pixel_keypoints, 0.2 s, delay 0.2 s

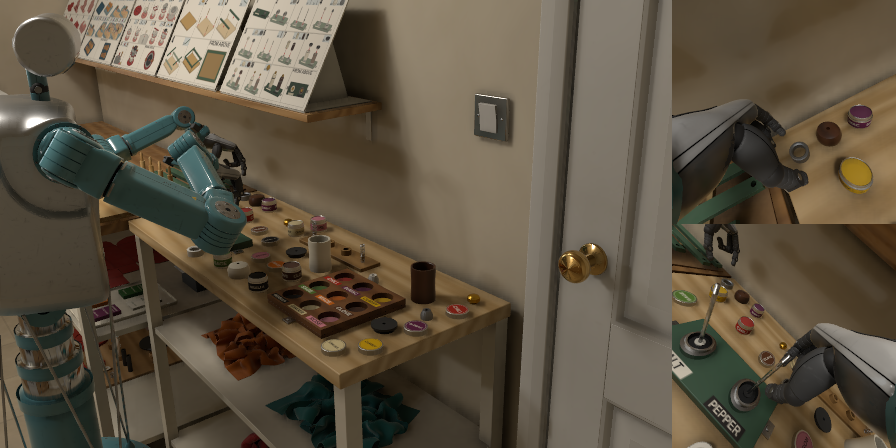R -273 -47 1782, 5 87 49, 67 -40 63, 20, tips 16 22 124, 15 71 125, 6 44 74. L -321 -154 2155, 25 97 0, -83 21 -51, 42, tips 15 -7 124, 15 -86 125, 6 -43 74. Base. Camera 656, -4 -94 -34

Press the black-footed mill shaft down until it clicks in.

R378415515387484503401473506t500501500i500500500m500499501 L386368500387427501404421499t500500500i500500500m500500500
